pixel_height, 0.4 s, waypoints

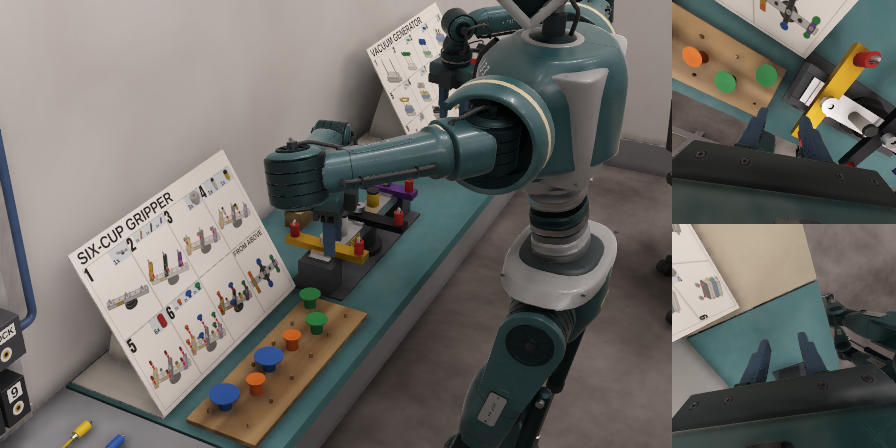R 260 855 1948, 1 100 0, 79 0 -61, 39. L -9 897 1470, 0 100 0, 21 0 98, 45. Base. Camera 1027, 0 50 86, 100 0 0

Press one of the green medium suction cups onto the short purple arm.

R452114172 L308282062500533499505
